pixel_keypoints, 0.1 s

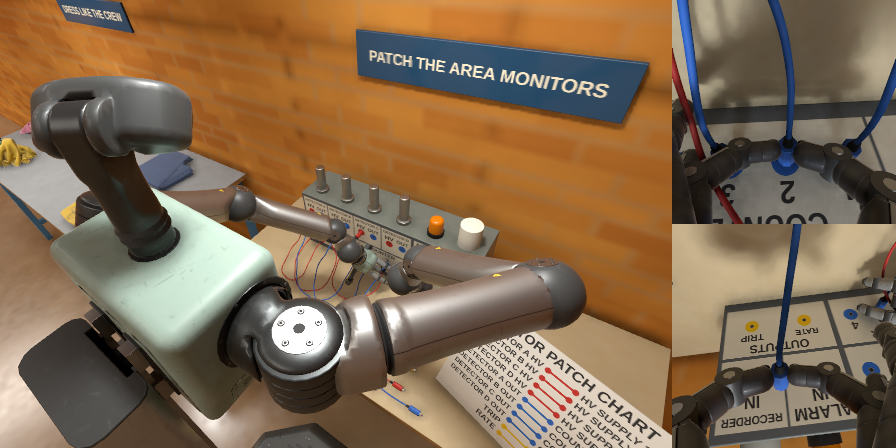R 242 181 1055, 38 24 89, -81 -39 44, 8, tips 0 -17 129, 23 78 145, 0 10 131, -23 77 145. L 125 146 1316, 37 29 88, -76 -46 47, 8, tips 0 16 130, 23 -78 145, 0 -10 132, -23 -78 145. Base. Camera 1071, -9 -73 -68

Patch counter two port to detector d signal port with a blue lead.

R576587500587596502580591498t500509494i500500500m500488493r500500500 L525549501533557499537561503t500481487i500501500m500529477r500500500 B500500500
